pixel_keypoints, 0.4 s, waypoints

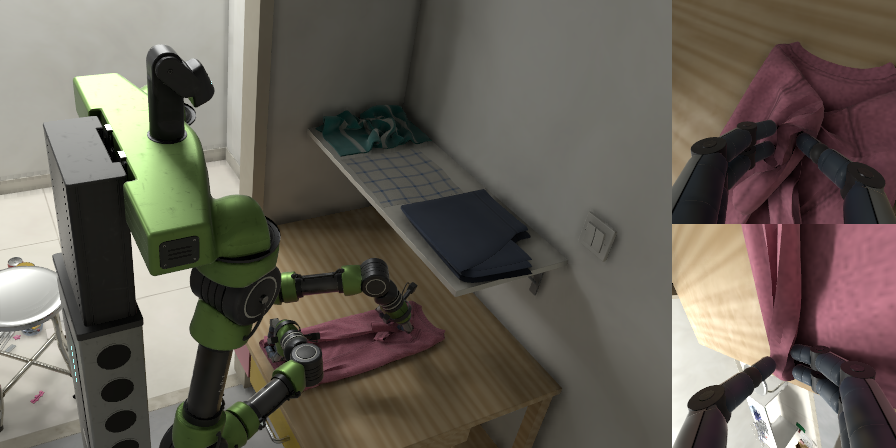R -163 303 1842, -38 23 90, 17 97 -17, 15, tips 0 -17 146, 12 15 147, -12 15 147. L 160 264 1946, 6 40 92, 72 62 -31, 20, tips 0 21 146, 12 -16 146, -12 -16 146. Base. Camera 2104, 10 -81 -58

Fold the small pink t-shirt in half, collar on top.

R451667497435663498438688497t500495500i500506500m500505500 L558622499564650498551633499t500502499i500496500m500496500 B500500500
